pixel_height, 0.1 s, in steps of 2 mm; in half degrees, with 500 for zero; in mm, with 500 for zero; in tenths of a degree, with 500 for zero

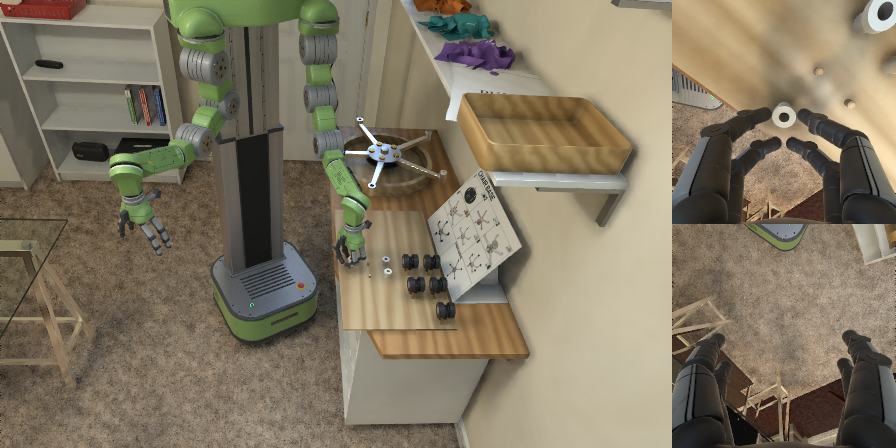R -506 1003 1049, 0 100 0, 88 0 -47, 126, tips 18 -74 147, 18 74 147, -18 74 147, -18 -74 147. L 124 1158 1153, 0 100 0, 68 1 -74, 28, tips 18 22 146, 18 -22 146, -18 -10 143, -18 11 143. Base. Camera 1978, 5 65 76, 100 -7 0

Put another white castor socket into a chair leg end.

R144238487 L347260410500500500509t500504500i500496500m500485503r500514503 B500500500
